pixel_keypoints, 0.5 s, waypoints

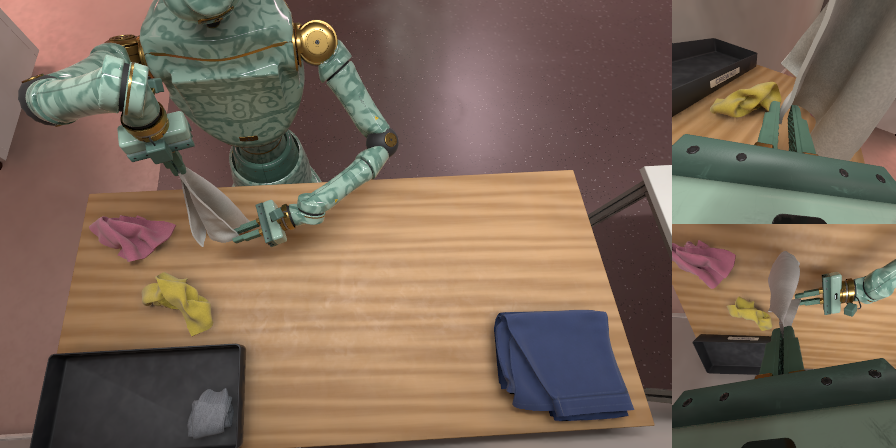R -312 -111 745, 0 44 90, 95 -28 13, 2. L -260 31 993, -94 34 4, -31 -89 34, 12. Base. Camera 1108, 0 -36 -93

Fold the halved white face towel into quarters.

R314355500338417500346414499 L443493500400508500402524500 B500500500
